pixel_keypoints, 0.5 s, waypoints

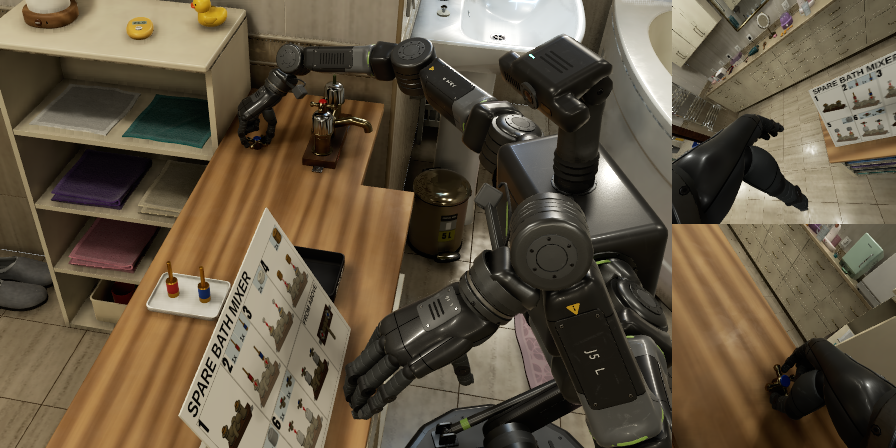R -192 -202 1837, -2 77 64, -95 19 -26, 21, tips 15 22 124, 15 72 125, 7 43 68, -10 40 61, -22 40 55. L 78 164 783, -2 77 64, 99 -9 14, 96, tips 15 12 123, 21 -106 124, 4 -106 125, -13 -107 122, -28 -104 102. Base. Camera 1838, 2 -77 -64

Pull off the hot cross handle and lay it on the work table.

R418306497430368498410373497t500499500i500500500m500500506r500500504l500499504 L583613500627724500519744500 B500500501
